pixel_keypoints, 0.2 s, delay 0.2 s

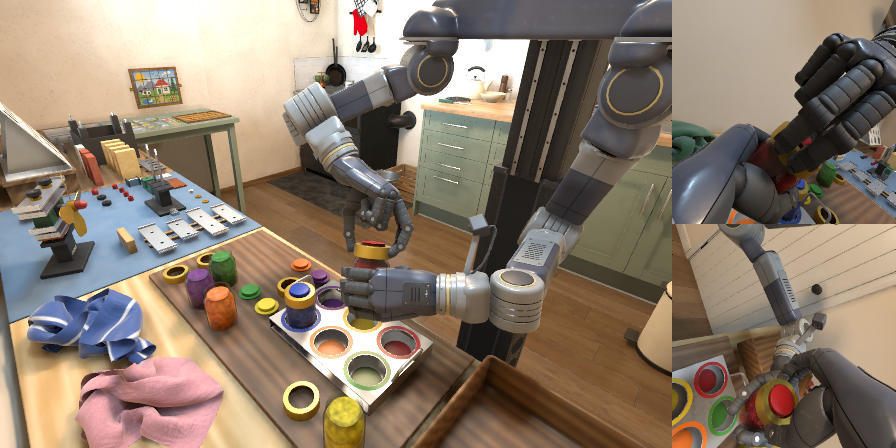R 57 34 550, -7 100 4, 95 8 -31, 50, tips 14 15 124, 25 79 125, 7 79 125, -10 40 58, -21 40 53. L 32 85 583, -59 0 81, 81 4 59, 17, tips 15 -28 122, 21 -63 123, 4 -57 122, -12 -60 120, -28 -63 109. Base. Camera 524, 0 -88 -47

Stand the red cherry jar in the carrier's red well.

R541418505525529526544535477t504535490i498482496m500482495r499501499l500501498 L573589500524574492513575508t504473491i499511497m500500500r500504499l500500500 B500500500
